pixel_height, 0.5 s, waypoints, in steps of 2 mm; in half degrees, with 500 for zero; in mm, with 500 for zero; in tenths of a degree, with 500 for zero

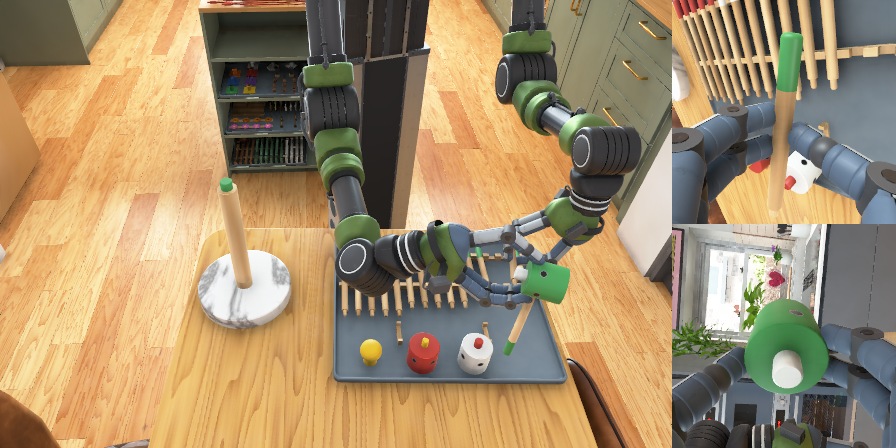R 268 549 470, 94 6 -32, -13 98 -18, 42, tips 0 -29 145, 12 30 146, -12 30 146. L 322 680 626, -63 78 1, 75 60 -28, 5, tips 0 10 143, 12 -12 146, -12 -12 146. Base. Camera 1762, 0 69 72, 100 0 0

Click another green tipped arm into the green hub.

R527273607500500500485t500529489i500474492m500475492 L535254578471520538495t500475484i500524489m500523489 B500500500
